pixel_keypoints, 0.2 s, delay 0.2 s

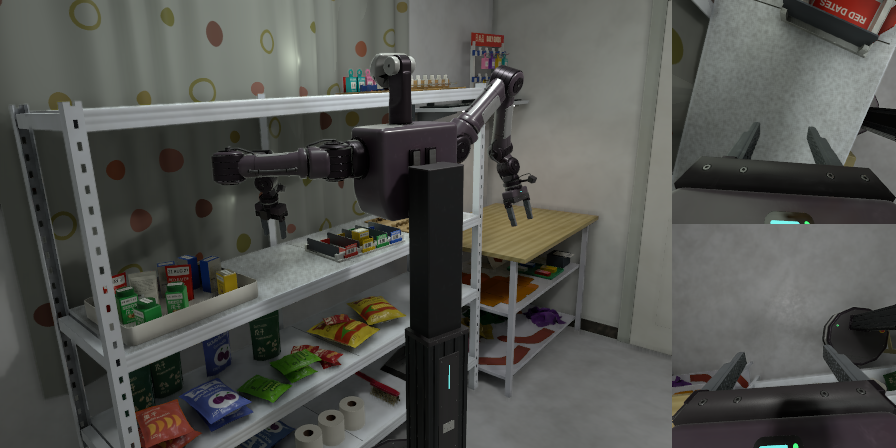R 713 -17 1916, 27 96 5, -74 24 -63, 110. L -222 34 1825, 9 88 47, 86 17 -48, 67. Base. Camera 633, -5 -97 -26

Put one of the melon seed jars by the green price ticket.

R676447500 L422473479437519485414516473 B500500500
